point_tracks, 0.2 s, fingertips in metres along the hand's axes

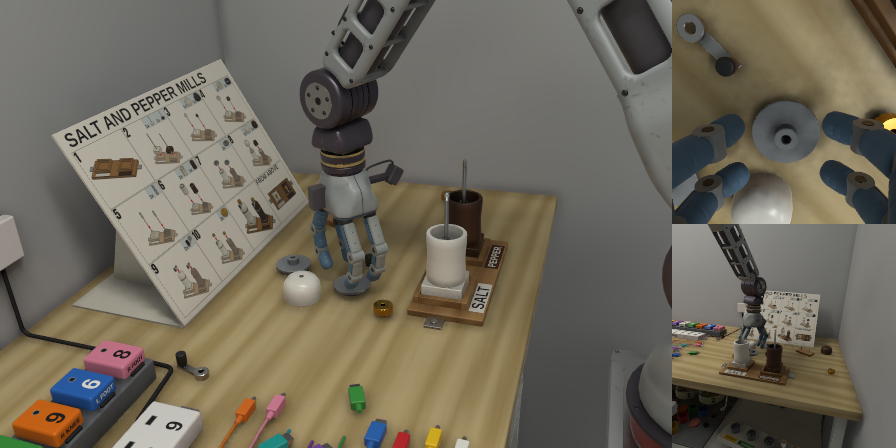R 19 60 986, 6 90 44, 49 35 -79, 49, tips 19 -33 147, 18 33 147, -18 33 147, -18 -33 147. Base. Camera 1376, -6 -90 -44
0: (343.7, 187.5, 0.933)
1: (336.2, 255.1, 1.013)
2: (360.9, 274.6, 0.958)
3 thumb: (0.019, -0.033, 0.147)
4 index: (0.018, 0.033, 0.147)
5 middle: (-0.018, 0.033, 0.147)
6 ring: (-0.018, -0.033, 0.147)
base: (0.000, 0.000, 0.000)

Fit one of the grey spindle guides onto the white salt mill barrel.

0: (346.1, 199.8, 0.941)
1: (338.5, 265.9, 1.021)
2: (363.2, 285.9, 0.965)
